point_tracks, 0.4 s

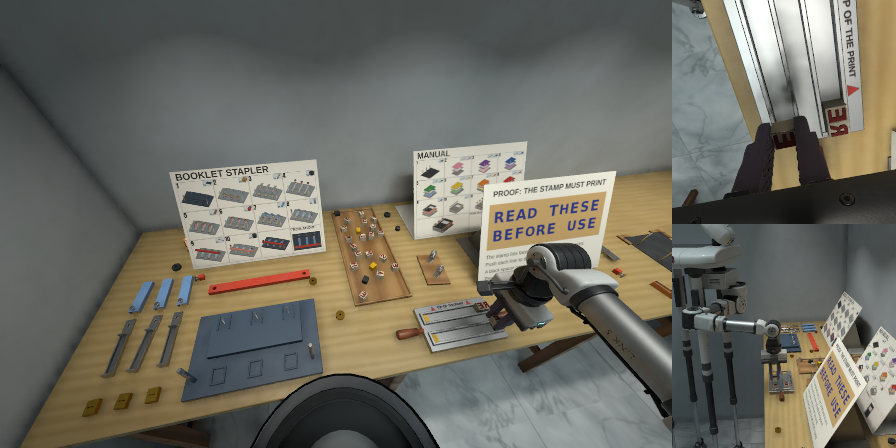R 382 228 562, 0 72 69, -17 -68 71, 19. Base. Camera 1419, 0 -73 -69
0: (522.8, 292.3, 0.480)
1: (500.7, 326.6, 0.548)
2: (490.0, 310.9, 0.576)
base: (0.000, 0.000, 0.000)

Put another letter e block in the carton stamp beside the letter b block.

0: (519.1, 295.4, 0.488)
1: (495.3, 324.9, 0.564)
2: (489.9, 316.9, 0.578)
